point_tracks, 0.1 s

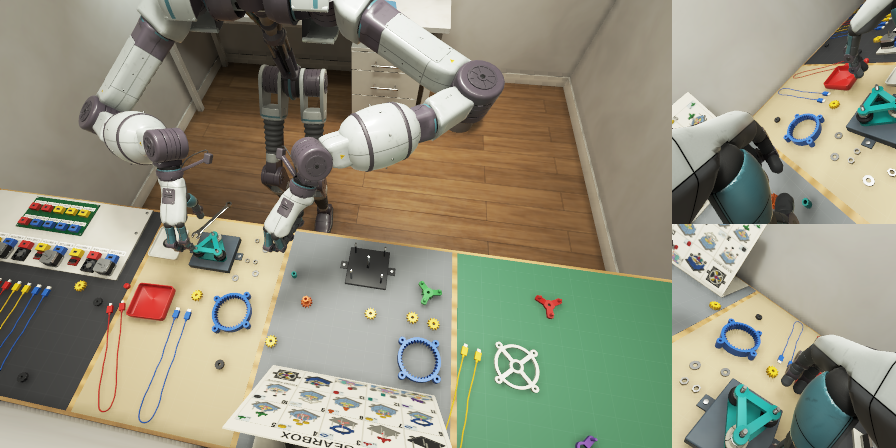R -411 16 1007, 5 52 85, -14 85 -51, 84, tips 21 6 153, 30 110 154, 6 110 155. L -130 41 942, 4 52 85, 57 -71 41, 16, tips 24 -32 133, 26 -84 135, 9 -54 93. Base. Camera 984, -4 -52 -85
0: (173.9, 205.3, 0.905)
1: (198.5, 213.5, 1.034)
2: (186.0, 244.6, 0.981)
3: (0.021, 0.006, 0.153)
4: (0.030, 0.110, 0.154)
5: (0.006, 0.110, 0.155)
10: (278.7, 213.9, 0.840)
11: (290.9, 233.3, 0.949)
12: (282.5, 243.1, 0.934)
13: (0.024, -0.032, 0.133)
14: (0.026, -0.084, 0.135)
15: (0.009, -0.054, 0.093)
base: (0.000, 0.000, 0.000)

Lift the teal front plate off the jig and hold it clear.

0: (186.6, 211.0, 0.922)
1: (209.6, 218.6, 1.051)
2: (196.6, 249.1, 0.998)
5: (0.006, 0.111, 0.155)
10: (281.5, 213.6, 0.829)
11: (293.7, 233.3, 0.939)
12: (284.6, 242.9, 0.925)
13: (0.024, -0.032, 0.134)
14: (0.025, -0.084, 0.135)
15: (0.009, -0.054, 0.092)
